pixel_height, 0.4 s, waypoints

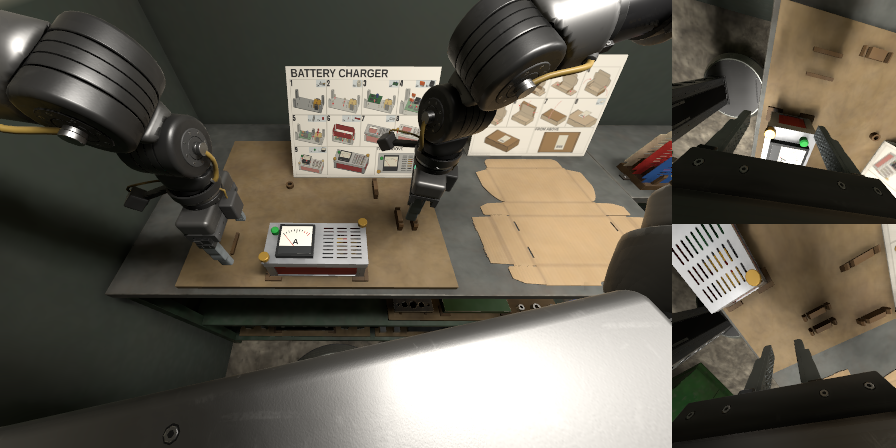R 161 376 304, 0 100 0, 28 0 96, 29. L -199 379 236, 1 100 1, 1 -1 100, 89. Base. Head -11 55. Camera 544, 0 82 57, 100 0 0

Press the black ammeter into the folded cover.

R412207168 L225236168499501501499 B500500501
